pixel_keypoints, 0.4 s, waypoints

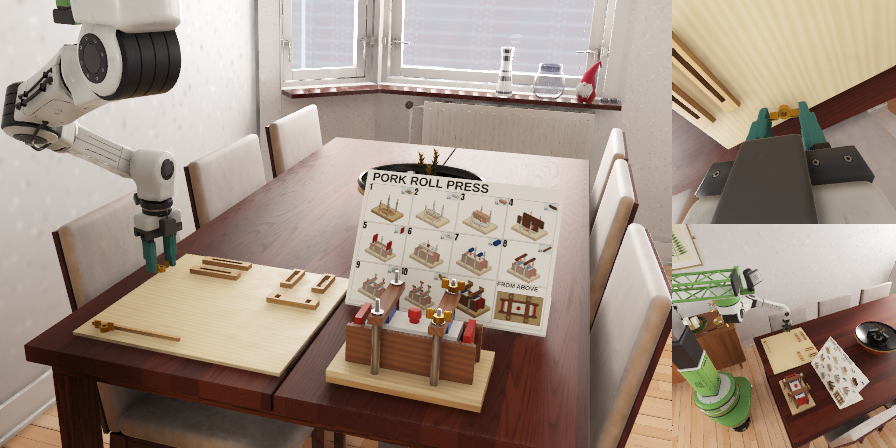R -394 88 1648, -2 94 34, -65 25 -72, 41. Base. Camera 694, 2 -94 -33

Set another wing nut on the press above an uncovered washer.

R338457464348530465333541464 B500500500
